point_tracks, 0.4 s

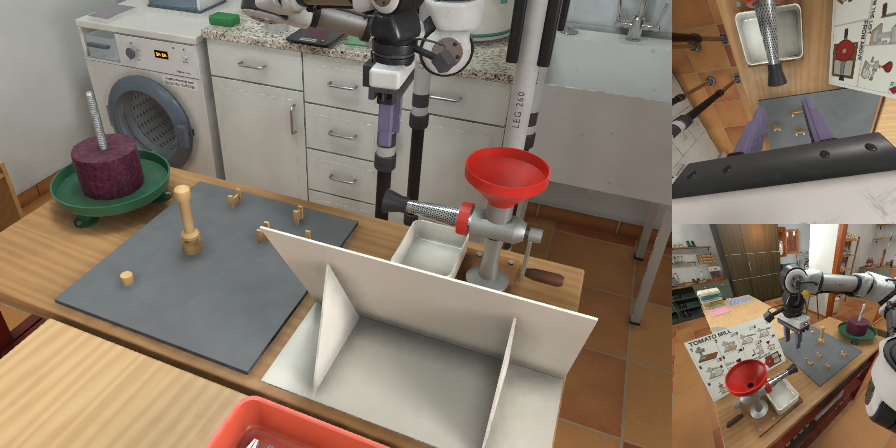R 88 -153 974, 0 84 55, -33 51 -79, 46. Base. Camera 1558, -1 -81 -58
0: (392.7, 59.0, 0.908)
1: (393.4, 123.2, 1.000)
2: (383.2, 138.9, 0.948)
base: (0.000, 0.000, 0.000)

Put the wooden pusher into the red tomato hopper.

0: (309.1, 77.7, 0.935)
1: (317.2, 137.0, 1.031)
2: (303.1, 155.4, 0.973)
